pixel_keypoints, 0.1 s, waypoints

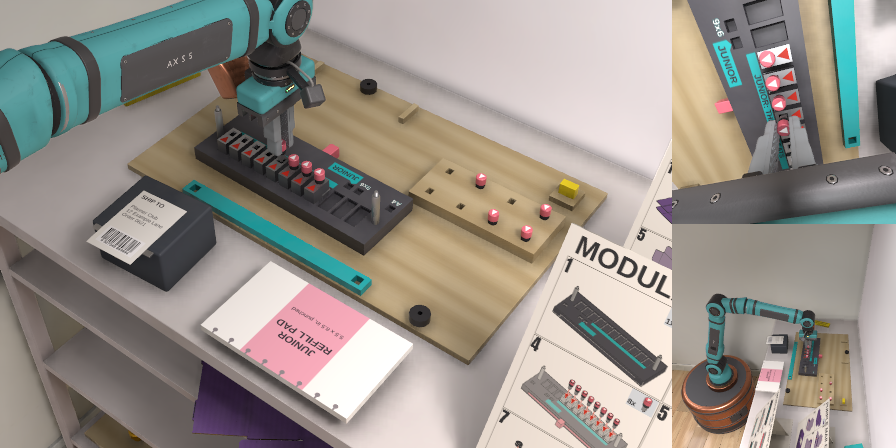R -79 -117 1398, 1 70 71, -63 56 -54, 14. Camera 1820, -1 -70 -71

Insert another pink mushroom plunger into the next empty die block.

R440286507450379506438394508
